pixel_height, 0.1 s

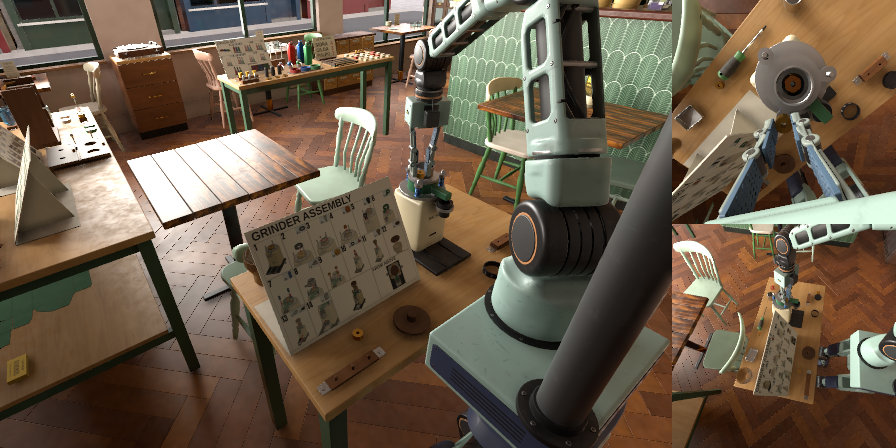R 212 450 910, 0 100 -1, 100 0 10, 23. Base. Camera 734, -2 57 82, 100 3 0

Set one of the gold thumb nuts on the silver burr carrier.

R420167283501500500491 B500500500
